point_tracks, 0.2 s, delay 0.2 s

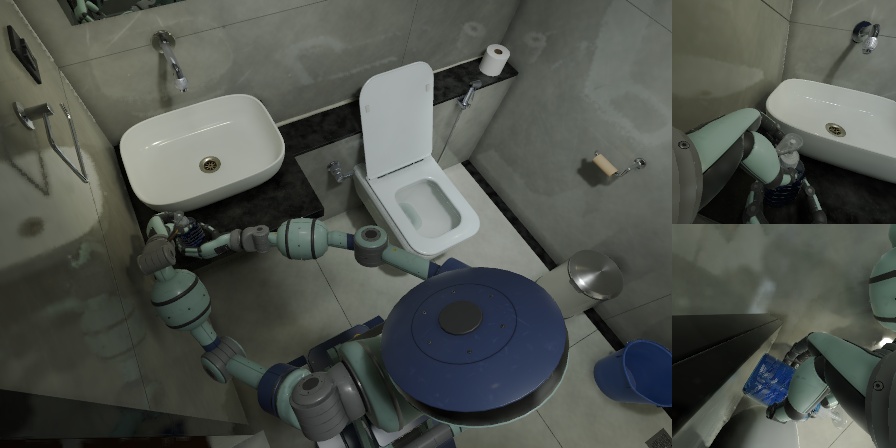R -432 34 1149, -80 -47 36, -59 70 -40, 63, tips 15 9 124, 20 87 125, 3 87 126, -13 87 122. L -441 -2 1087, 30 -12 95, 85 48 -21, 28, tips 16 -25 125, 25 -67 126, 6 -70 124, -10 -43 56. Camera 1094, 6 -48 -87
0: (219.5, 254.1, 1.105)
1: (201.9, 224.5, 1.165)
2: (181.6, 244.0, 1.132)
3: (0.015, 0.009, 0.124)
4: (0.020, 0.087, 0.125)
5: (0.003, 0.087, 0.126)
6: (-0.013, 0.087, 0.122)
10: (148.5, 227.7, 0.973)
11: (187.2, 226.3, 1.082)
12: (174.2, 218.2, 1.092)
13: (0.016, -0.025, 0.125)
14: (0.025, -0.067, 0.126)
15: (0.006, -0.070, 0.124)
16: (-0.010, -0.043, 0.056)

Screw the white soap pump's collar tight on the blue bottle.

0: (219.6, 254.0, 1.106)
1: (200.3, 226.2, 1.163)
2: (183.5, 242.3, 1.136)
3: (0.019, 0.039, 0.119)
4: (0.021, 0.071, 0.124)
5: (0.004, 0.076, 0.124)
6: (-0.012, 0.083, 0.122)
10: (162.9, 232.3, 0.972)
11: (193.3, 223.7, 1.090)
12: (170.9, 221.4, 1.089)
13: (0.015, -0.017, 0.124)
14: (0.024, -0.076, 0.125)
15: (0.006, -0.078, 0.125)
16: (-0.010, -0.040, 0.061)
